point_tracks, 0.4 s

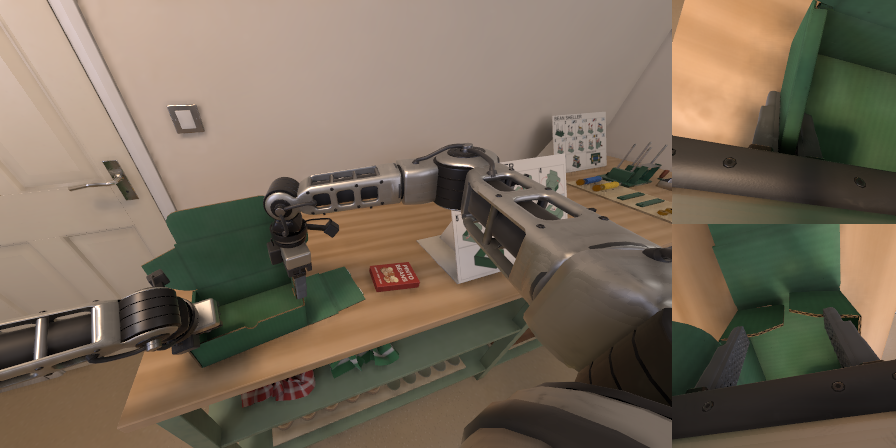R -91 125 510, -1 81 59, 43 53 -73, 73. L -286 222 477, -18 48 86, 91 -25 34, 10. Base. Head -29 35. Camera 480, 0 -82 -58
0: (289.2, 237.3, 0.440)
1: (289.2, 264.4, 0.544)
2: (301.4, 293.6, 0.476)
10: (177.1, 321.6, 0.374)
11: (208.4, 324.6, 0.482)
12: (193.0, 330.3, 0.472)
base: (0.000, 0.000, 0.000)
head: (-0.500, 0.619)

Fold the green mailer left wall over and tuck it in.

0: (290.2, 240.7, 0.447)
1: (290.6, 267.3, 0.550)
2: (302.8, 296.3, 0.482)
10: (182.9, 328.8, 0.389)
11: (211.3, 330.2, 0.496)
12: (197.1, 335.6, 0.487)
base: (0.000, 0.000, -0.001)
